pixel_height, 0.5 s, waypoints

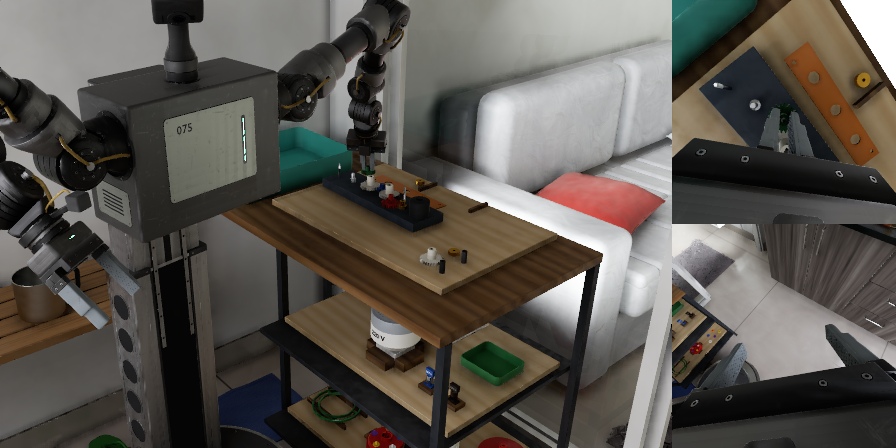R -312 576 936, 68 71 -18, -11 -15 -98, 110. L 98 836 2124, 7 93 35, 98 0 -21, 13. Base. Camera 943, 0 44 90, 100 0 0

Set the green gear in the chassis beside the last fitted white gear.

R115300367 L367171086500500500487 B500500500
